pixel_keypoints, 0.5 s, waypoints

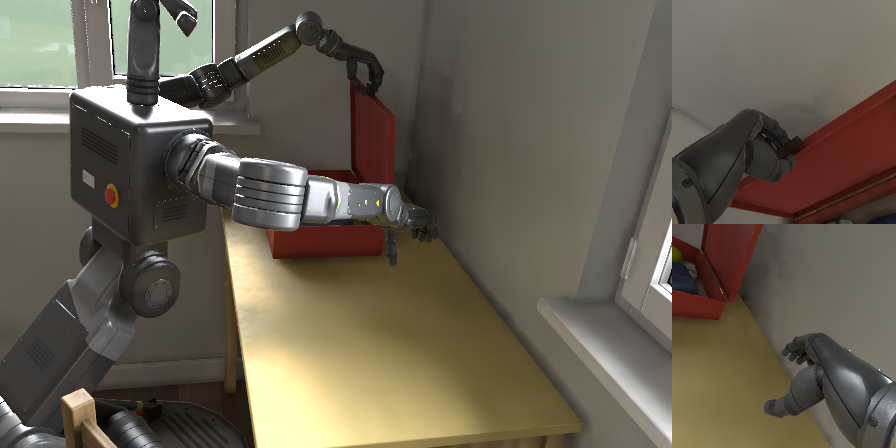R 144 47 1372, 11 76 64, 60 -56 57, 76, tips 15 1 125, 21 92 125, 4 92 126, -13 93 122, -28 94 107. L 86 -358 1758, 27 84 48, -94 33 -5, 16, tips 16 -33 123, 21 -63 125, 4 -64 125, -12 -65 122, -28 -67 109. Base. Camera 818, 8 -90 -43

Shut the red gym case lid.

R566465500556552501579514499t500500500i500500500m500500500r500500500l500500500 L507232496515300496522296496t501481494i500511497m500506499r500506500l500506500 B500500500
